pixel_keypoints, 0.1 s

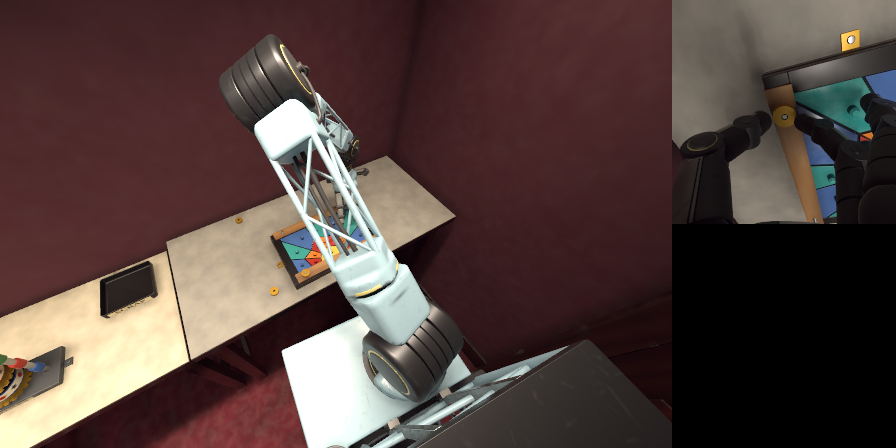R 28 -95 1069, 0 61 79, 23 77 -59, 26, tips 0 -27 175, 30 94 177, 0 22 178, -30 106 171. Base. Head -24 52. Camera 1705, 0 -62 -79

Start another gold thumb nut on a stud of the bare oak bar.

R507431498502458498510470497t500497500i500500500m500503499r500498501 B500500500
